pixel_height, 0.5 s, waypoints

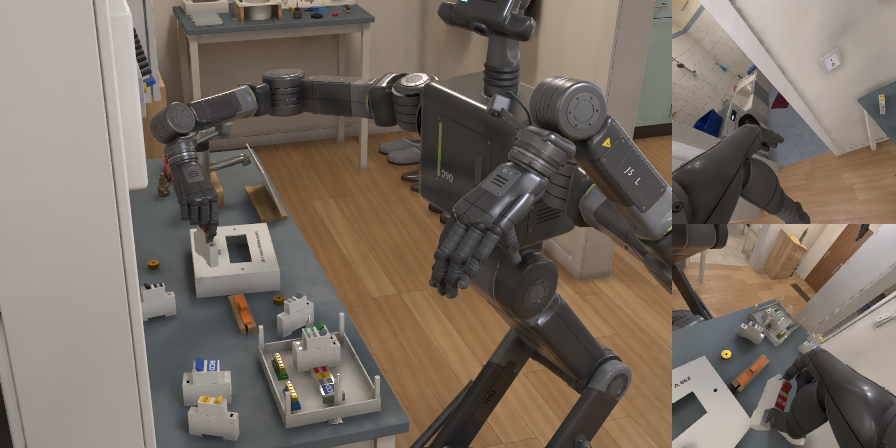R -259 821 1601, -1 100 0, 50 0 -86, 26, tips 15 18 124, 15 73 125, 6 45 62, -10 42 56, -22 42 51. L 178 544 960, 0 100 1, 86 0 51, 96, tips 15 12 123, 21 -106 124, 4 -106 125, -13 -107 122, -28 -104 102. Base. Camera 991, 0 45 89, 100 -1 0

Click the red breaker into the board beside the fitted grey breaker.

R280248188499429499485t501517497i502483496m500500500r500500500l501499500 L476267447500500500500 B500500500
